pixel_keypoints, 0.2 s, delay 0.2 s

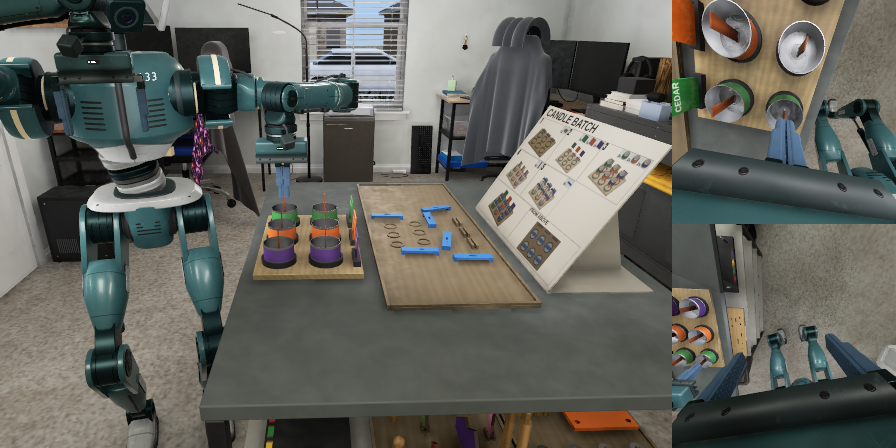R -396 -170 810, 0 92 38, -95 12 -28, 110. L -117 -72 1058, 1 93 38, -100 2 -3, 0. Base. Camera 430, 0 -92 -38

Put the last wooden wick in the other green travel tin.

R259243500 L445376500 B500500500
